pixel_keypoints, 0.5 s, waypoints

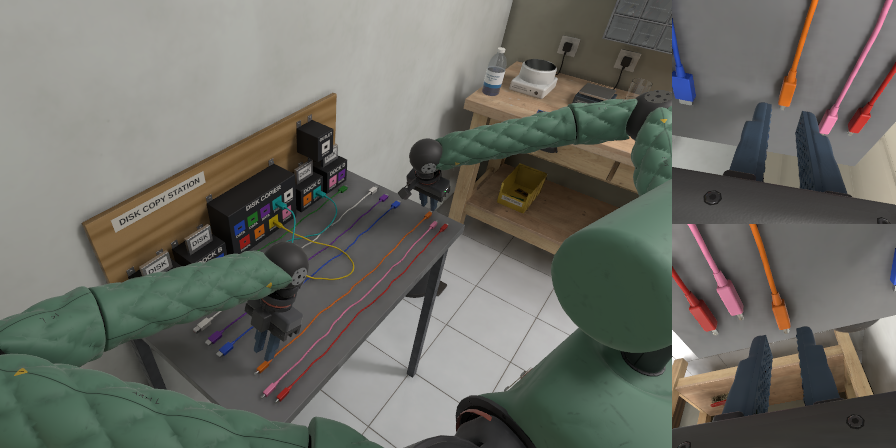R 269 -58 1336, 19 54 82, -77 -43 47, 21. L -147 259 950, -25 88 41, 76 44 -47, 21. Camera 875, 3 -76 -65

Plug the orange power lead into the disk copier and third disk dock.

R588447521595488519583480519 L440636527436713525422696524
